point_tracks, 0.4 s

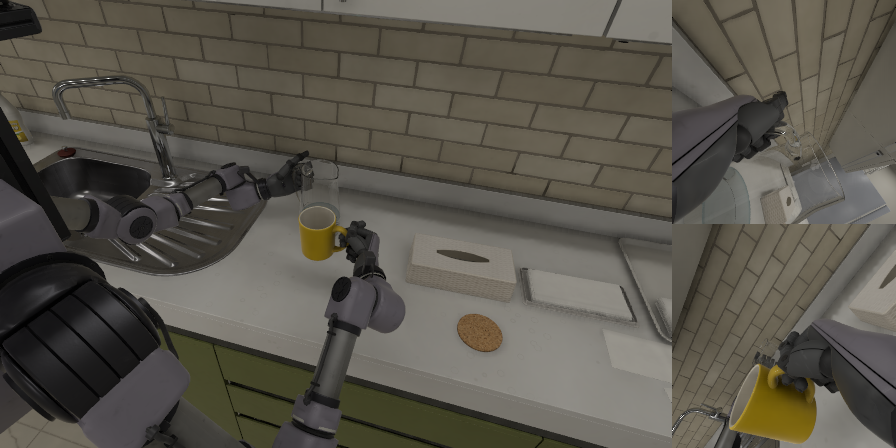R 3 11 837, -74 -45 50, 66 -37 65, 0, tips 33 82 80, 20 28 89, 5 26 82, -12 41 58, -27 36 55. L -66 -137 1066, 83 8 -55, -49 56 -67, 0, tips 54 -100 78, 22 -51 75, 5 -50 64, -12 -47 60, -28 -44 60. Base. Camera 749, 3 -77 -64
0: (380.6, 255.2, 0.778)
1: (333.5, 229.8, 0.831)
2: (339.6, 226.3, 0.844)
3: (0.033, 0.082, 0.080)
4: (0.020, 0.028, 0.089)
5: (0.005, 0.026, 0.082)
6: (-0.012, 0.041, 0.058)
7: (-0.027, 0.036, 0.055)
10: (278.7, 173.4, 1.131)
11: (309.3, 175.4, 1.059)
12: (313.1, 171.9, 1.072)
13: (0.054, -0.100, 0.078)
14: (0.022, -0.051, 0.075)
15: (0.005, -0.050, 0.064)
16: (-0.012, -0.047, 0.060)
17: (-0.028, -0.044, 0.060)
base: (0.000, 0.000, 0.000)

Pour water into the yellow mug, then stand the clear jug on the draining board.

0: (380.5, 255.0, 0.778)
1: (333.5, 229.5, 0.831)
2: (339.5, 226.1, 0.844)
3: (0.031, 0.075, 0.088)
4: (0.020, 0.028, 0.084)
5: (0.005, 0.025, 0.075)
6: (-0.012, 0.039, 0.062)
10: (278.5, 173.4, 1.131)
11: (309.0, 175.2, 1.059)
12: (312.8, 171.7, 1.072)
13: (0.054, -0.101, 0.078)
14: (0.022, -0.050, 0.072)
15: (0.005, -0.050, 0.061)
16: (-0.012, -0.047, 0.058)
17: (-0.028, -0.044, 0.059)
